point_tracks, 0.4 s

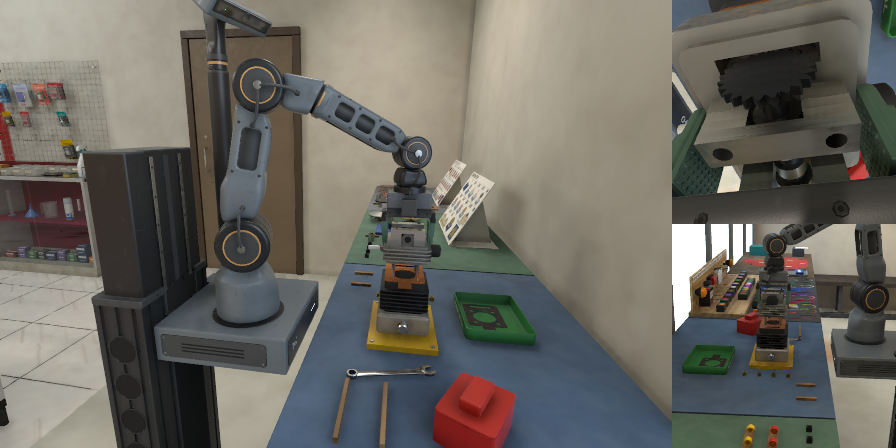R 161 29 833, 0 97 24, 99 4 -16, 88. Base. Camera 456, 1 -97 -25
0: (408.8, 183.2, 0.805)
1: (382.1, 234.7, 0.842)
2: (430.4, 237.0, 0.825)
base: (0.000, 0.000, 0.000)

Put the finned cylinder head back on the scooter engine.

0: (408.5, 187.9, 0.808)
1: (384.2, 239.2, 0.844)
2: (427.8, 241.3, 0.828)
